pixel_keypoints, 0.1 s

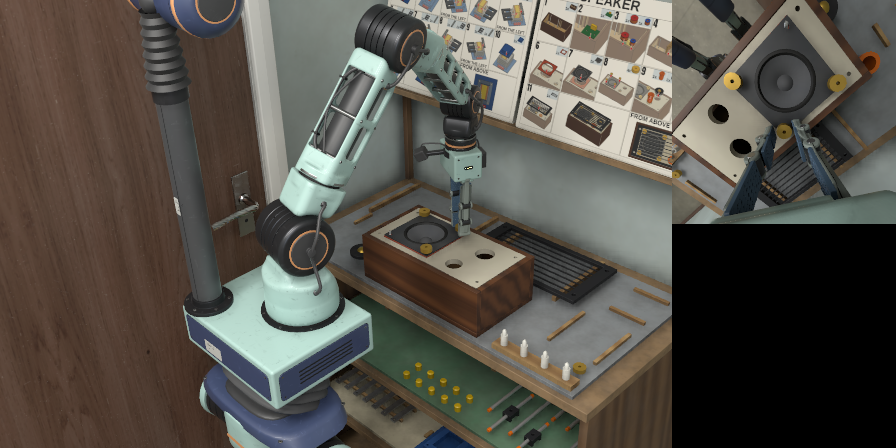R 268 -5 1818, 8 86 51, -21 -48 85, 31. Base. Camera 1090, -7 -86 -51

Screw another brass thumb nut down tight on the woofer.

R623421500631502502615489498 B500500500
